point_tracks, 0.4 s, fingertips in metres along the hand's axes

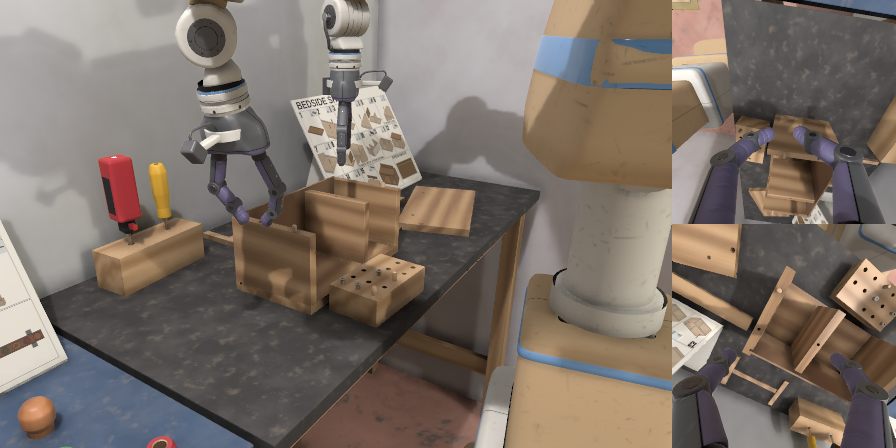R 16 -142 997, 0 93 36, -9 36 -93, 110, tips 0 -64 146, 0 63 147. L -110 -12 703, 14 86 49, -91 -8 40, 20, tips 0 19 146, 0 -18 147. Base. Camera 430, 0 -93 -36
0: (343.8, 84.0, 0.954)
1: (345.7, 141.5, 1.057)
2: (340.5, 156.7, 0.936)
3 thumb: (0.000, -0.064, 0.146)
4 index: (0.000, 0.063, 0.147)
10: (231.5, 129.5, 0.644)
11: (240.4, 212.9, 0.711)
12: (266.0, 215.0, 0.694)
13 thumb: (0.000, 0.019, 0.146)
14 index: (0.000, -0.018, 0.147)
base: (0.000, 0.000, 0.000)

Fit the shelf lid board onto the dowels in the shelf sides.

0: (343.8, 84.0, 0.954)
1: (345.6, 141.5, 1.057)
2: (340.4, 156.7, 0.936)
10: (231.3, 129.3, 0.644)
11: (240.2, 212.7, 0.711)
12: (265.5, 214.8, 0.695)
base: (0.017, -0.110, -0.099)
